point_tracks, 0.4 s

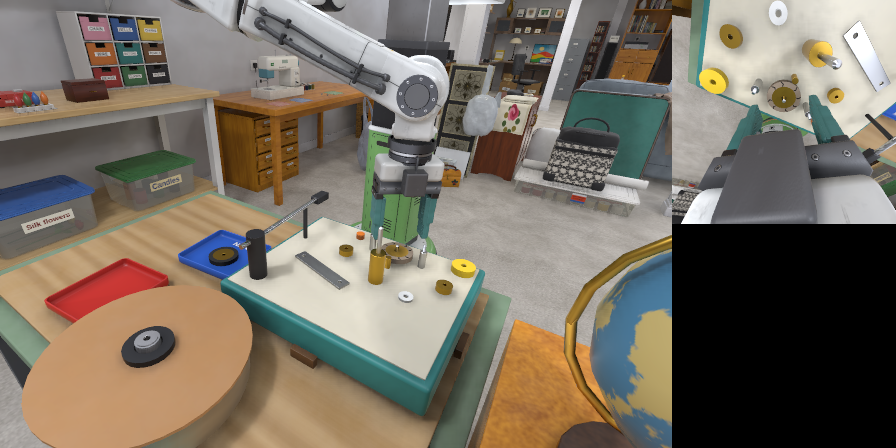R 106 9 585, -4 88 47, -99 2 -11, 68. Base. Camera 1208, 4 -88 -47
0: (408.4, 158.4, 0.529)
1: (424.4, 227.6, 0.590)
2: (372.6, 228.8, 0.581)
base: (0.000, 0.000, 0.000)

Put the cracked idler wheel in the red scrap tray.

0: (406.7, 172.9, 0.540)
1: (422.6, 239.3, 0.602)
2: (371.8, 240.7, 0.592)
